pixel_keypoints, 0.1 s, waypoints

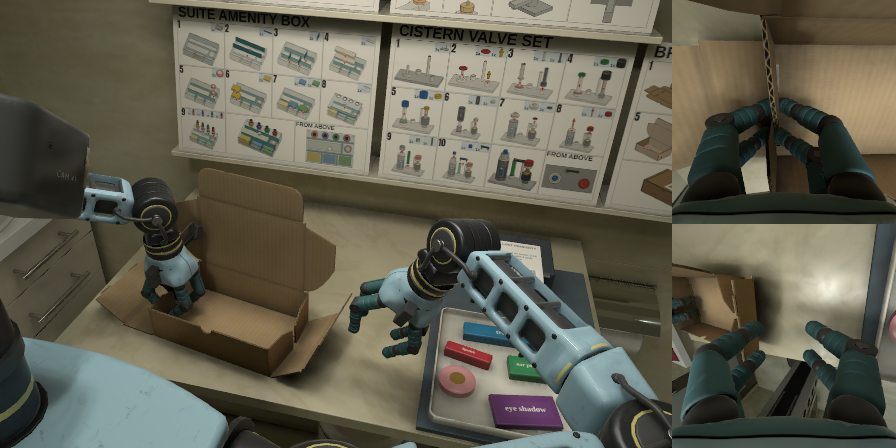R 61 157 841, -43 59 68, 81 58 0, 44, tips 19 -30 131, 19 30 131, -19 30 131, -19 -30 131. L -271 147 994, 3 79 61, 92 22 -33, 0, tips 19 0 129, 19 -14 129, -19 -21 128, -19 -6 127. Base. Camera 690, 2 -84 -55

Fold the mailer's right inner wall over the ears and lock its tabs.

R573619528518662525546692525t500504499i500494499m500494498r500506499 L332551505351630504342625504t500493496i500512495m500509499r500492495 B500500500
